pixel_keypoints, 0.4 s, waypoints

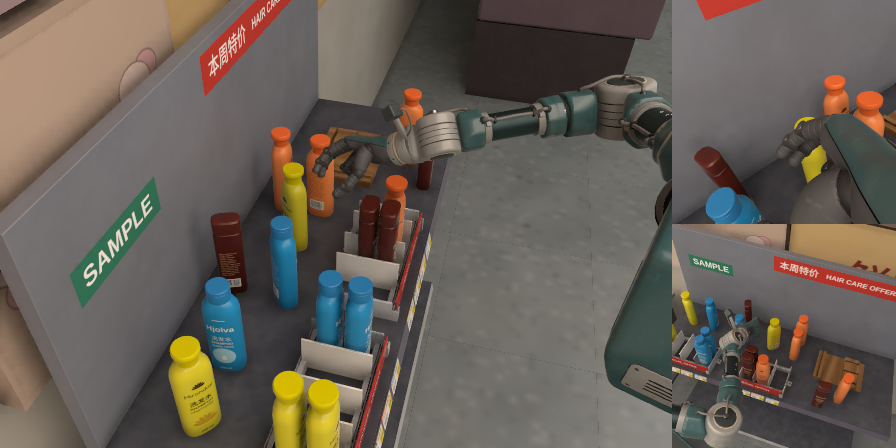R -12 -82 1164, -69 70 17, -43 -59 68, 60, tips 15 9 124, 24 84 125, 6 85 125, -10 40 66, -21 39 60. Base. Camera 975, 1 -76 -65

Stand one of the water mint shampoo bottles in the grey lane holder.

R505394493472484488452447491t500501500i500499500m500499500r500500500l500500500 B500501500
